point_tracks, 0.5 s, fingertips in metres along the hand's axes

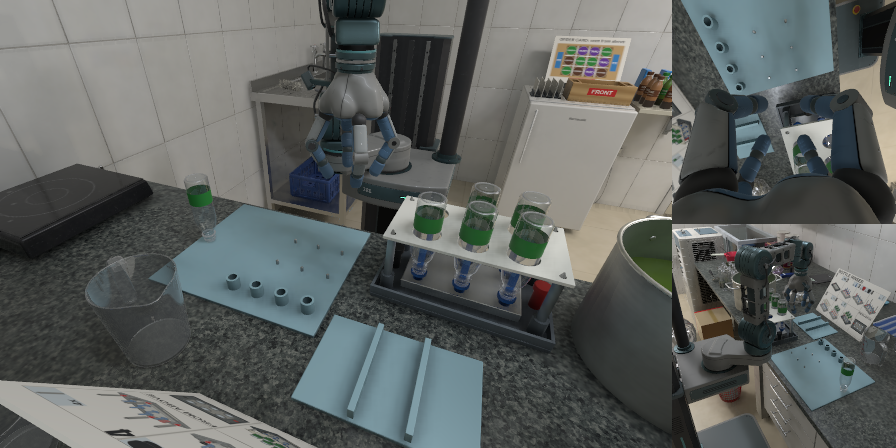R 28 -99 588, -1 84 54, 99 -6 11, 64, tips 0 -41 157, 42 0 157, 0 41 157, -41 0 157. Base. Camera 484, 1 -84 -55
0: (353.3, 96.2, 0.522)
1: (327.3, 168.2, 0.583)
2: (373.9, 166.2, 0.592)
3 thumb: (0.000, -0.041, 0.157)
4 index: (0.042, 0.000, 0.157)
5 middle: (0.000, 0.041, 0.157)
6 ring: (-0.041, 0.000, 0.157)
base: (0.000, 0.000, 0.000)

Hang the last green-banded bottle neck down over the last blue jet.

0: (263.1, 90.6, 0.567)
1: (248.2, 156.1, 0.635)
2: (291.3, 158.3, 0.629)
3 thumb: (0.000, -0.042, 0.157)
